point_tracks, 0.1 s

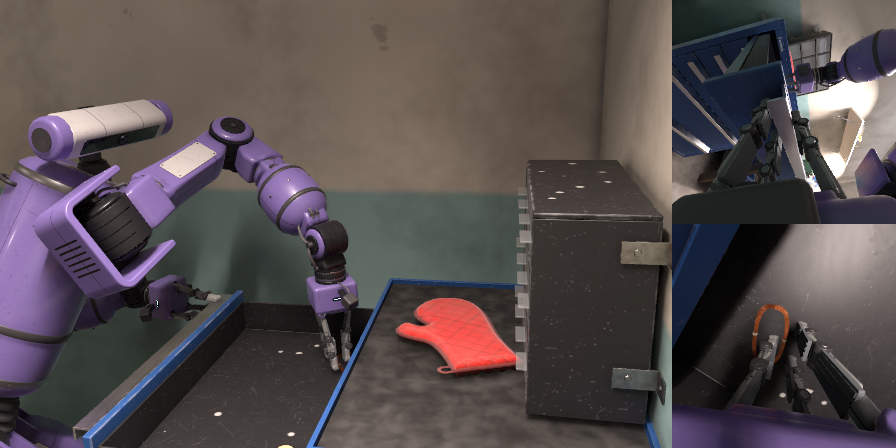R 5 269 1413, 9 96 27, -96 16 -22, 20. L -287 190 1574, 87 9 -49, -5 -96 -27, 23. Camera 666, -4 -96 -26
0: (331.8, 298.3, 1.380)
1: (346.3, 349.6, 1.417)
2: (328.1, 353.3, 1.409)
10: (173.1, 297.3, 1.633)
11: (210.8, 295.9, 1.568)
12: (212.7, 313.1, 1.580)

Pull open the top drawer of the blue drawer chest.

0: (331.5, 298.1, 1.381)
1: (346.2, 349.3, 1.418)
2: (328.0, 353.1, 1.409)
10: (172.7, 296.2, 1.634)
11: (211.0, 299.7, 1.574)
12: (211.8, 307.8, 1.579)
